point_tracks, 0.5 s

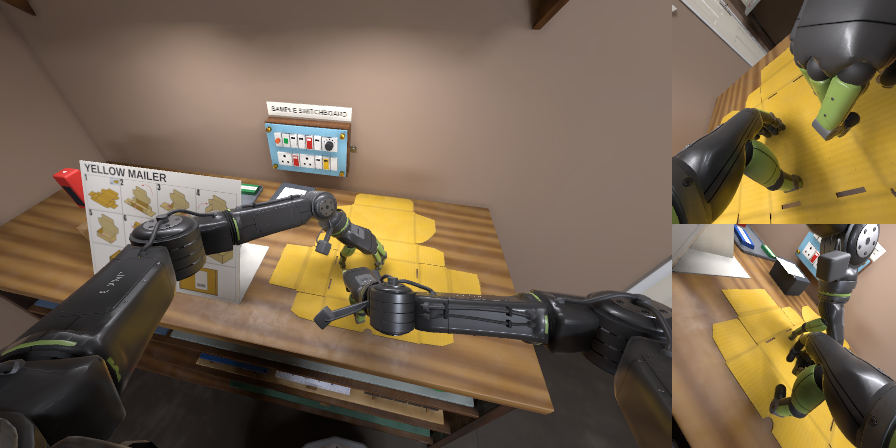R 37 180 604, -4 66 75, -24 -74 63, 23, tips 16 20 106, 16 74 107, 6 44 74, -10 40 66, -21 39 59. L 65 113 712, 0 72 70, -100 -4 4, 78, tips 14 -2 125, 21 -95 126, 4 -94 124, -12 -97 122, -28 -97 106. Base. Head 12 43. Camera 589, 0 -73 -69
0: (356.4, 274.4, 0.514)
1: (354.0, 310.0, 0.591)
2: (348.7, 292.5, 0.618)
3: (0.016, 0.020, 0.106)
4: (0.016, 0.074, 0.107)
5: (0.006, 0.044, 0.074)
6: (-0.010, 0.040, 0.066)
7: (-0.021, 0.039, 0.059)
10: (362.0, 234.4, 0.628)
11: (340.8, 264.0, 0.714)
12: (377.0, 265.6, 0.710)
13: (0.014, -0.002, 0.125)
14: (0.021, -0.095, 0.126)
15: (0.004, -0.094, 0.124)
16: (-0.012, -0.097, 0.122)
17: (-0.028, -0.097, 0.106)
base: (0.000, 0.000, 0.000)
head: (0.202, 0.759)

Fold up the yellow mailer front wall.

0: (352.8, 296.2, 0.496)
1: (350.9, 330.3, 0.572)
2: (345.4, 310.9, 0.600)
4: (0.016, 0.074, 0.108)
6: (-0.010, 0.040, 0.065)
10: (359.4, 239.1, 0.641)
11: (337.9, 267.9, 0.726)
12: (375.1, 269.9, 0.721)
13: (0.015, 0.002, 0.124)
14: (0.021, -0.095, 0.125)
15: (0.004, -0.096, 0.125)
